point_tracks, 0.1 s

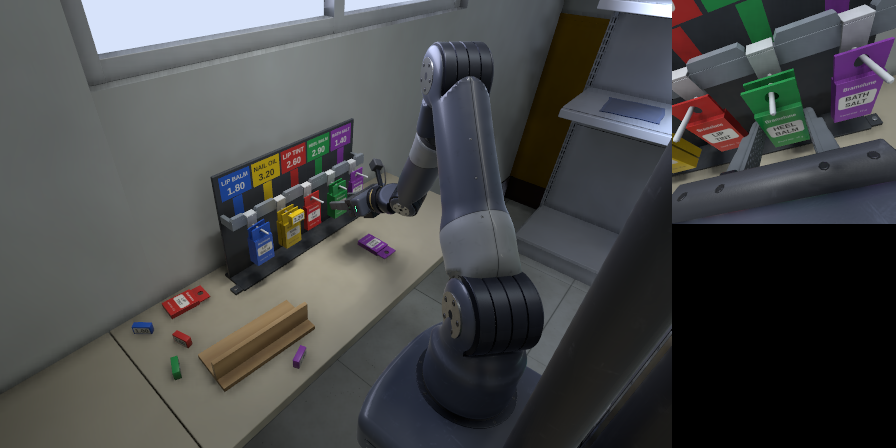R 16 -62 1101, -67 -1 75, 68 -43 60, 49. Base. Camera 737, 2 -80 -59
0: (373.7, 198.4, 1.011)
1: (332.2, 205.2, 1.080)
2: (349.3, 195.1, 1.121)
base: (0.000, 0.000, 0.000)

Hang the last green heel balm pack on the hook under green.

0: (373.8, 198.3, 1.011)
1: (330.3, 206.3, 1.075)
2: (351.2, 194.0, 1.125)
